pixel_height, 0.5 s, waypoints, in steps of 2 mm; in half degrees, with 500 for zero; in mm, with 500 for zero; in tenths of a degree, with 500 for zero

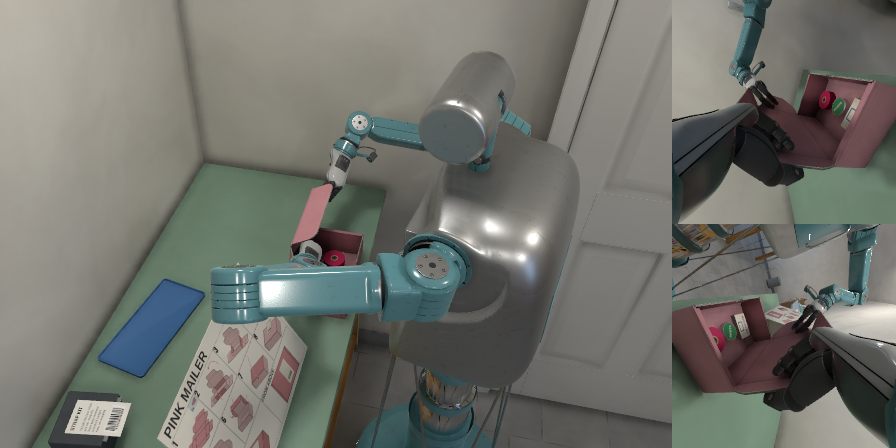R -29 1096 1262, -56 82 -14, -4 -20 -98, 31, tips 15 16 124, 21 54 126, 4 71 125. L -81 1095 1021, -45 81 37, -36 21 -91, 32, tips 15 -18 125, 21 -57 125, 4 -72 125. Base. Camera 2085, 1 68 73, 100 -1 0

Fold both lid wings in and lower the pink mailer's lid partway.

R321208493499530515469t504544484i498476487m500485495 L302261493505468513470t502474494i499516494m500508498 B500500500
